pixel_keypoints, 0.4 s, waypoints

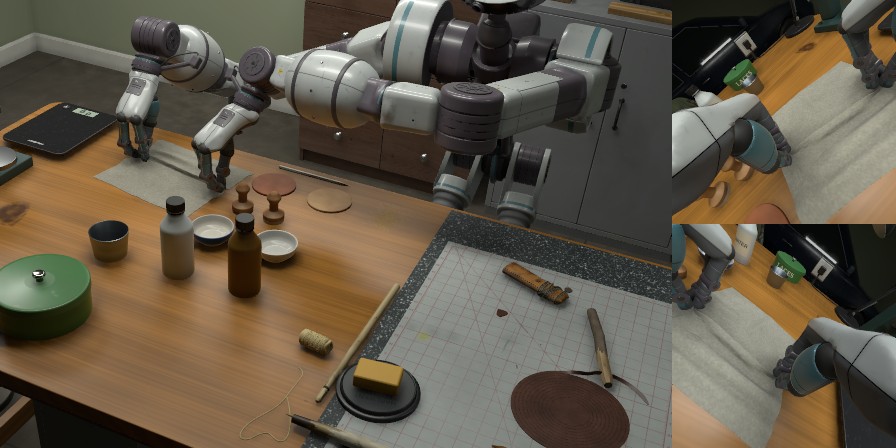R -428 -160 1871, -7 85 52, -35 47 -81, 0, tips 22 47 154, 33 61 155, 6 59 154. L -253 -90 1784, -7 85 53, 65 -36 67, 0, tips 19 -46 154, 25 -64 155, 6 -61 154. Camera 1840, 6 -84 -54

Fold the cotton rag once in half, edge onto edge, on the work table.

R305313503307388499302392499t501507497i497502499m499508500 L382356503383433500376437499t503492496i504501498m500494499
